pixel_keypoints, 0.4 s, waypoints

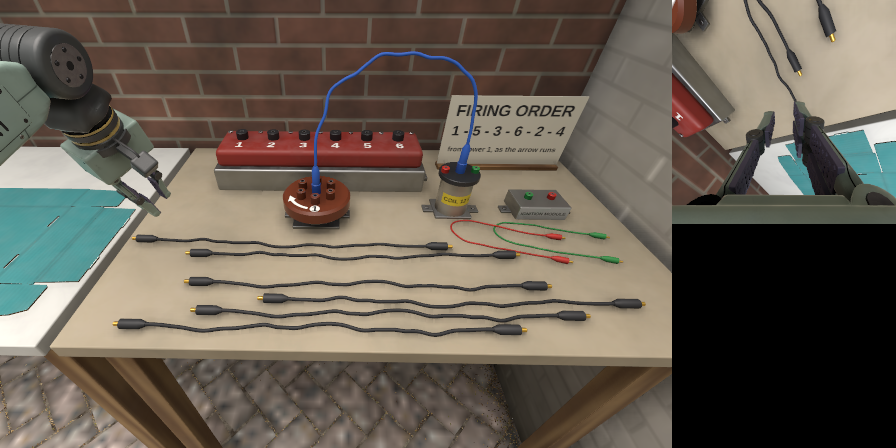R -311 -47 557, 0 50 87, -52 74 -42, 23. Base. Camera 1308, 0 -76 -64

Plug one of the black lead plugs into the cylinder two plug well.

R280388653305459602292482584 B500500500
